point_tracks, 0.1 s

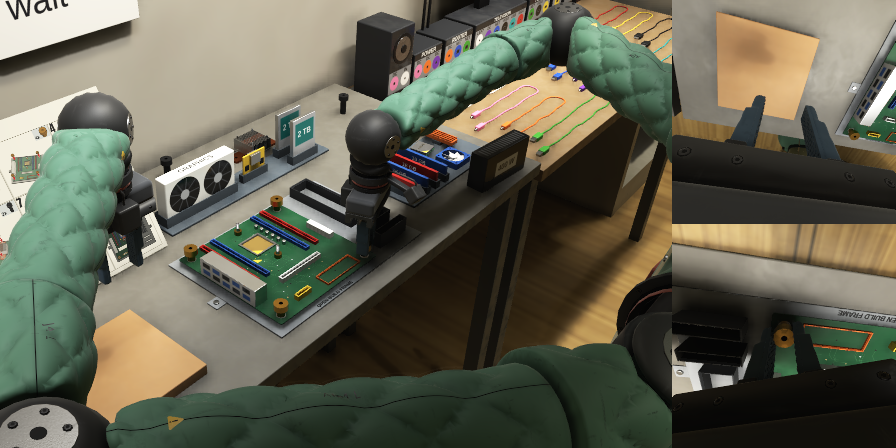R 51 33 1325, -4 82 57, -33 53 -78, 21. L -295 56 1037, -3 82 57, 65 -42 64, 42. Camera 823, 3 -82 -57
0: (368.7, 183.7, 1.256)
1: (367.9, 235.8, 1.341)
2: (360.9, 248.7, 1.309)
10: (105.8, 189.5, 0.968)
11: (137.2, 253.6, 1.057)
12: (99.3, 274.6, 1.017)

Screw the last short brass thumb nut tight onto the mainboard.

0: (368.9, 183.9, 1.256)
1: (368.7, 240.1, 1.331)
2: (360.8, 244.6, 1.319)
10: (105.9, 189.7, 0.968)
11: (137.3, 253.7, 1.057)
12: (99.4, 274.7, 1.017)
